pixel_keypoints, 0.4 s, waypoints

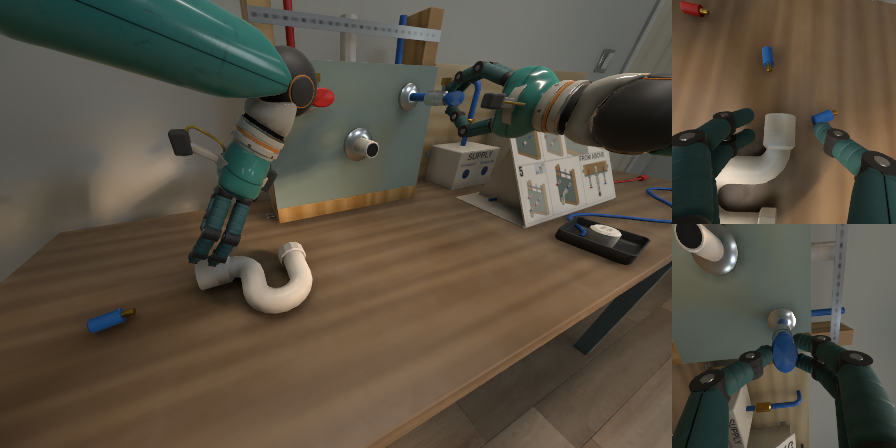R 219 -226 408, -41 -50 76, 5 -85 -53, 18, tips 0 -18 145, 12 16 147, -12 17 146. L -186 21 326, -55 80 25, -41 -52 75, 59, tips 0 39 145, 12 -38 147, -12 -37 146. Base. Head -14 30. Camera 265, 0 -87 -50

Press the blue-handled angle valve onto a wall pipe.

R681322524613322508617301527t500531483i500472487m500473487 L408414499372498504371546494t500501500i500500500m500500500 B500500500
